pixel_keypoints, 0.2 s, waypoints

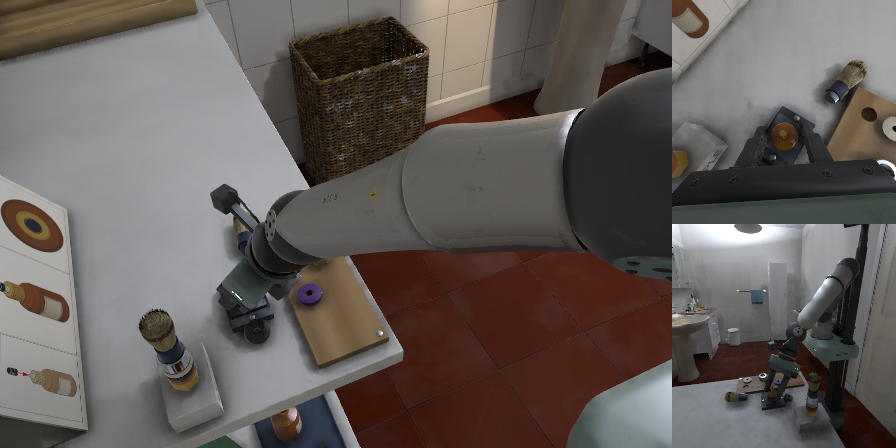R -131 86 747, -43 37 82, 52 -64 56, 47. Camera 636, -6 -69 -73

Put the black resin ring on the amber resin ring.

R436532466390605469421552471
